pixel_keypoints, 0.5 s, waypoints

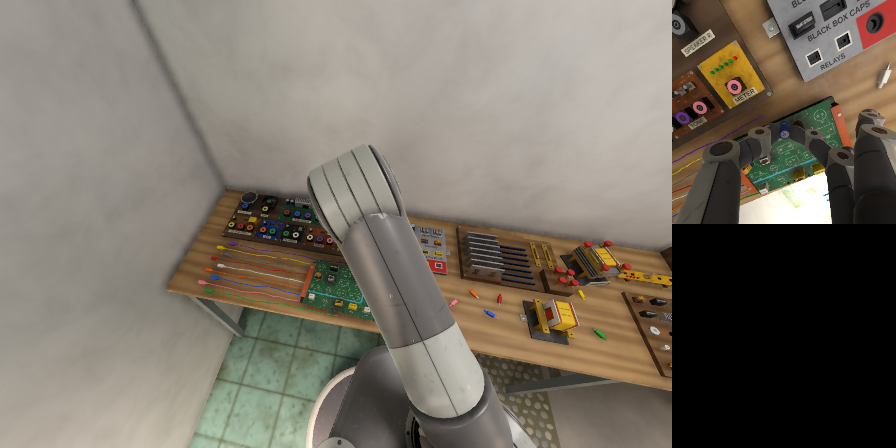R 83 108 940, 2 62 79, 74 52 -43, 9, tips 0 -16 175, 30 105 172, 0 16 177, -30 96 176. Base. Head 26 53. Camera 930, 0 -59 -80

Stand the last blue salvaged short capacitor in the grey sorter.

R548477575543505565547509571t500525487i500504497m500461477r500499500 B500500500 E499500
